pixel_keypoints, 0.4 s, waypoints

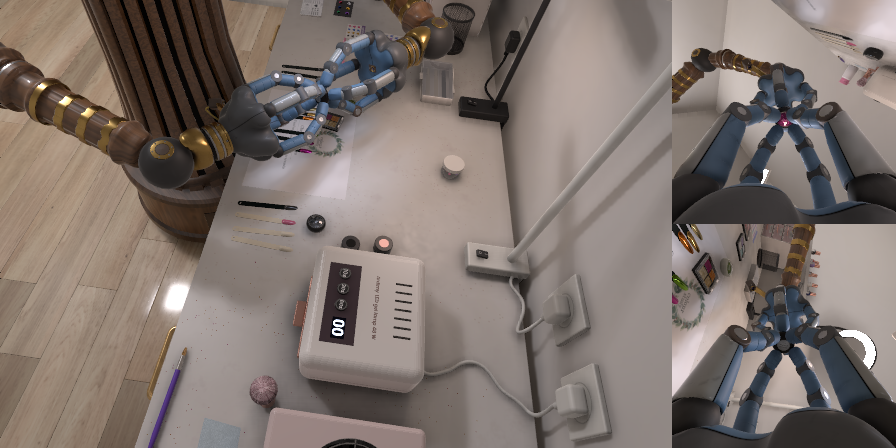R -42 -229 781, 80 -47 37, 38 -9 -92, 22, tips 0 -22 179, 21 -4 179, 4 20 179, -21 3 179. L -12 -249 795, -78 50 -38, 19 76 62, 17, tips 0 19 178, 20 -1 177, -3 -18 177, -20 2 178. Camera 1442, 7 -54 -84

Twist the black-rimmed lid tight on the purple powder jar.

R431340516482305507488300526t500503500i500513500m486496499r500489502 L530271491481313484478295498t500490495i485501493m503515492r517498491
